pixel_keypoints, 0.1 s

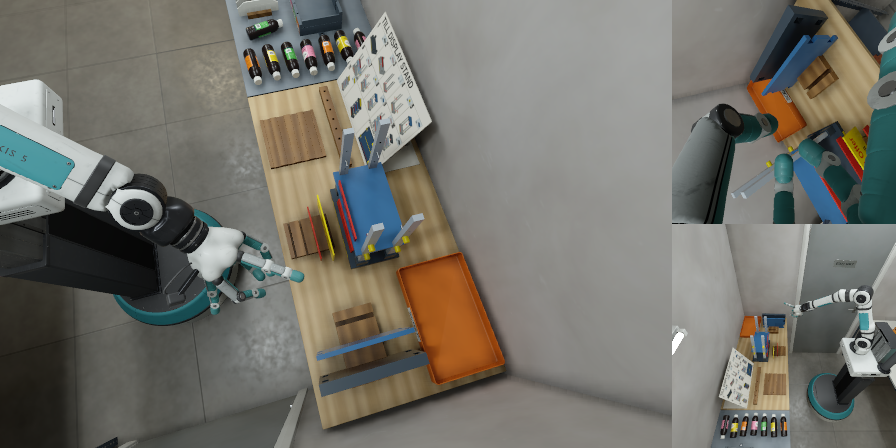R -144 110 625, 58 57 58, 5 -74 68, 28, tips 0 -22 146, 109 -35 132, 13 18 147, -13 18 146, -112 -36 130. Base. Camera 1026, 3 -31 -95

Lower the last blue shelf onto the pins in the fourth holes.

R385573555432624560436595548t500499500i504499496m501501500r500500500l498499498
